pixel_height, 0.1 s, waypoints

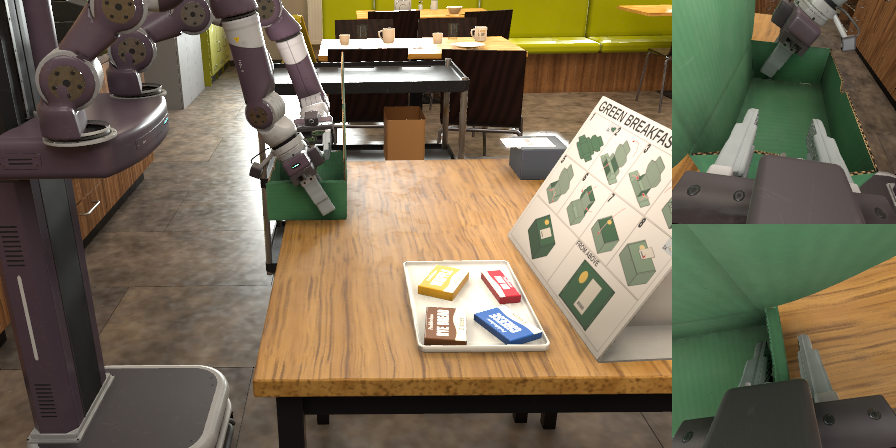R -28 486 1289, 51 86 -7, -1 -8 -100, 30. L -62 441 1502, 0 29 -96, -100 9 3, 52. Base. Camera 520, -1 38 93, 100 2 0

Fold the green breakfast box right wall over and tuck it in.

R327204033496500498470 L312156071500500501501 B500500500
